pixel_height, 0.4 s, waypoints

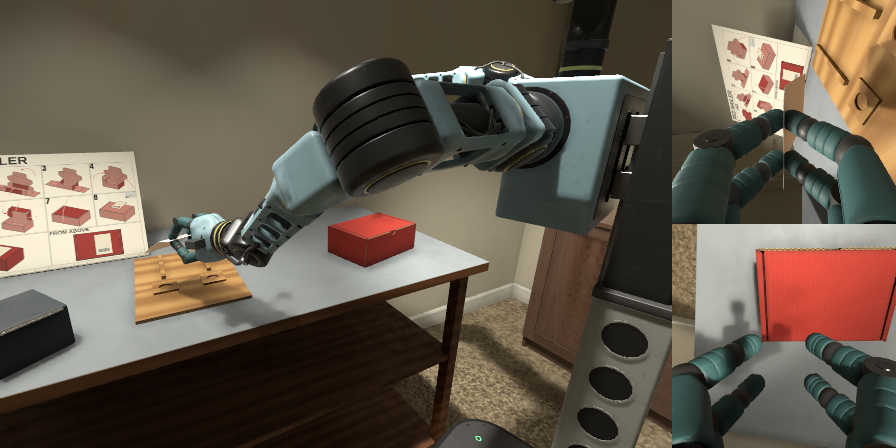R 149 154 1025, 0 100 0, -72 0 -69, 32, tips 18 -24 131, 19 24 131, -19 24 131, -19 -24 131. L -290 238 639, -78 21 59, 17 98 -13, 0, tips 18 6 131, 19 -6 131, -19 -6 131, -19 6 130. Base. Camera 385, 1 30 95, 100 -2 0

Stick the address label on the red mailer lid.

R384168231500500500501t500500500i500501500m500500500r500500500 L253220147500515500501t500490496i500517492m500515492r500487494 B500500500
